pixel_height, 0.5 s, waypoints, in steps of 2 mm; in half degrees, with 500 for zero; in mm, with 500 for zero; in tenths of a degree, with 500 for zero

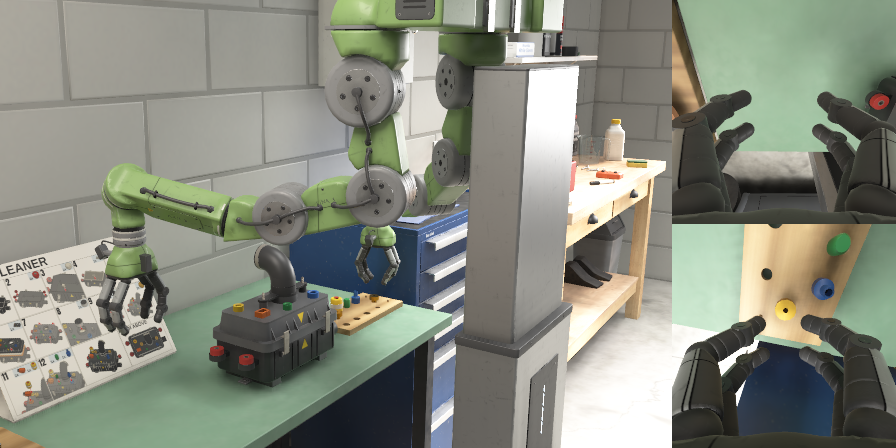R 116 619 2016, 0 100 0, -94 0 34, 33, tips 18 -25 147, 18 24 147, -18 24 147, -18 -24 147. L -376 507 1370, 1 100 1, 57 -1 82, 63, tips 19 39 147, 18 -40 147, -18 -40 146, -18 39 147. Base. Camera 1480, 0 23 97, 100 -1 0

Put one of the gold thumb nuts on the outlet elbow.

R375293407500500500499t500500500i500500500m500500500r500500500 L134319486500500500499t500500500i500500500m500500500r500500500
